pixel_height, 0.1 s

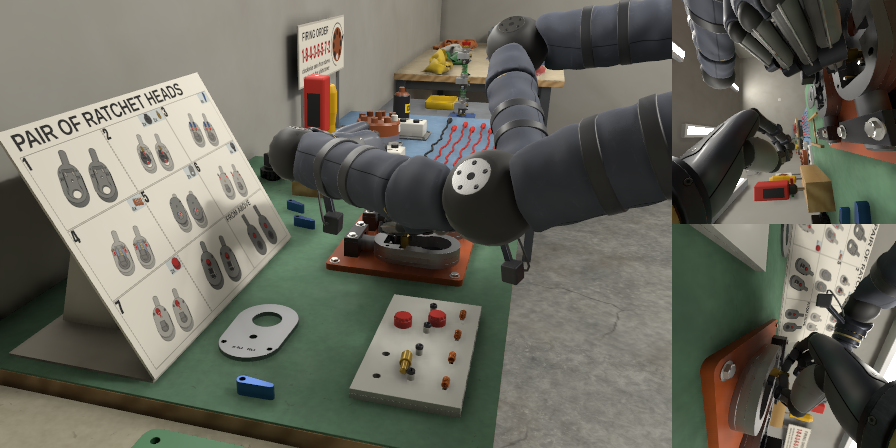R 101 375 927, -24 54 81, -97 -11 -21, 0, tips 17 35 106, 19 54 107, 7 43 68, -10 41 61, -22 40 55. L 37 313 1033, -7 49 87, -94 26 -22, 0, tips 14 -43 124, 24 -51 125, 6 -57 124, -10 -41 61, -22 -40 55. Base. Camera 422, 0 37 93, 100 0 0

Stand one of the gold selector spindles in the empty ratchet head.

R401231044500500500500t500501499i500498499m500500500r500500500l501500501 L358170109t501498499i499502499m500500500r500500500l501500501
